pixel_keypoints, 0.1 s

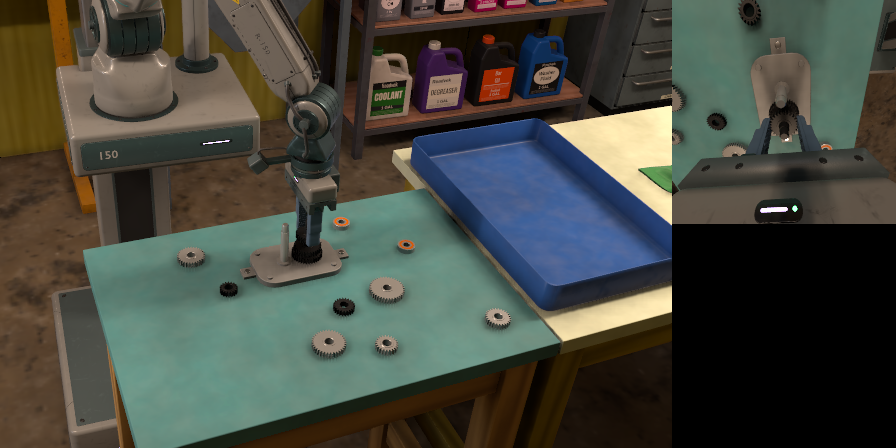R -47 11 1372, -6 81 58, -39 -56 73, 36. Base. Camera 1676, 7 -81 -58

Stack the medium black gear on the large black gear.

R473427506472523515468513496 B500500500
